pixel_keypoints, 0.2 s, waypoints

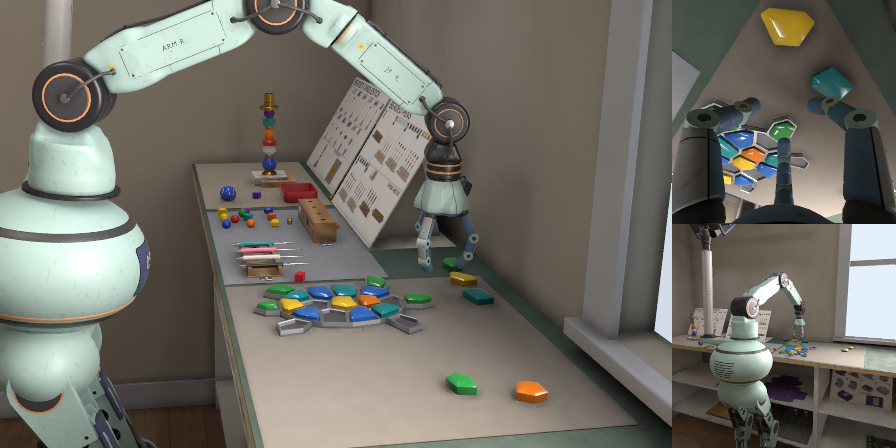R 183 63 1655, -3 96 26, 43 25 -87, 61, tips 0 -39 147, 33 19 147, -33 19 146. Base. Camera 1362, 2 -97 -26

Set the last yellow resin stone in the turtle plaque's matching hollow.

R614450514592539510629555517t500500500i500500500m500500500 B500500500
